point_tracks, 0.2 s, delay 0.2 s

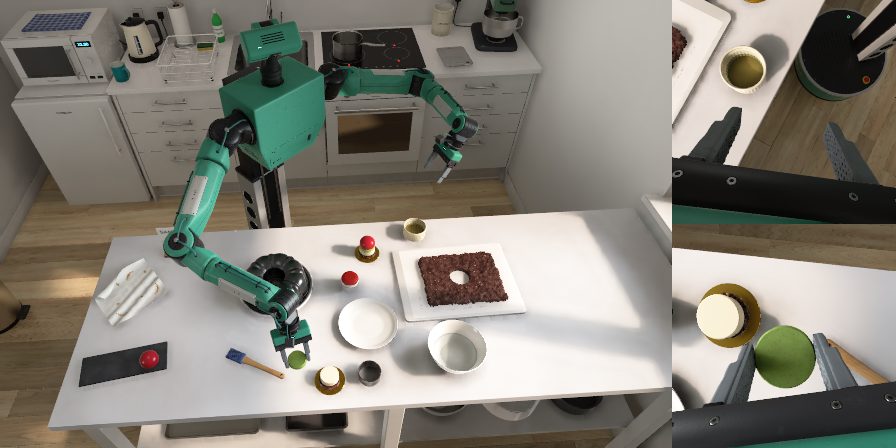R -116 408 1465, 15 87 46, -94 27 -21, 55. L 371 -196 1857, -44 74 51, -37 -66 65, 80. Base. Camera 1443, -2 -69 -73
0: (288.4, 327.8, 1.410)
1: (308.2, 354.6, 1.473)
2: (284.2, 362.9, 1.457)
10: (450.0, 145.7, 1.796)
11: (426.0, 164.0, 1.890)
12: (439.0, 179.6, 1.824)
base: (0.000, 0.000, 0.000)

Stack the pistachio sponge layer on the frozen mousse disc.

0: (314.4, 328.2, 1.407)
1: (333.6, 353.7, 1.473)
2: (311.2, 364.0, 1.452)
10: (450.1, 145.8, 1.796)
11: (426.0, 163.9, 1.890)
12: (439.1, 179.6, 1.824)
